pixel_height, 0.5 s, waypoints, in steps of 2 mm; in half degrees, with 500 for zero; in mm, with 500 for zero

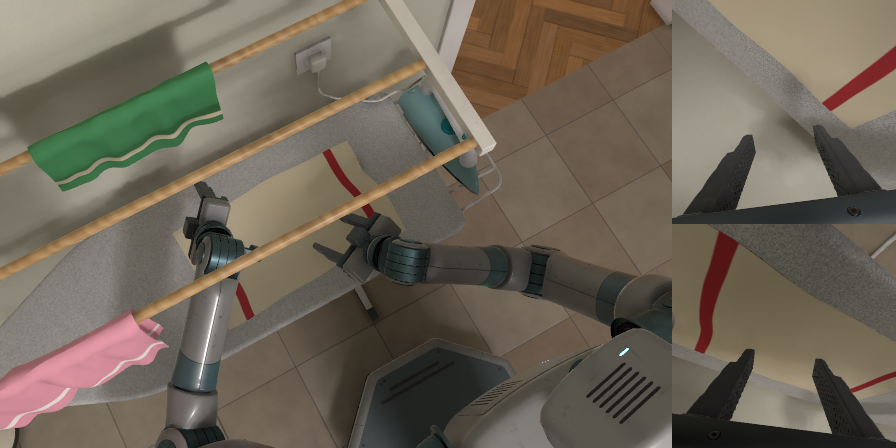R -7 1345 367, -51 75 41, -59 3 -81, 70. L -284 1321 422, -34 72 60, -28 54 -80, 70. Camera 2295, 0 96 28, 100 0 0

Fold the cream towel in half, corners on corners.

R315250467509537513500 L237188476460554522500
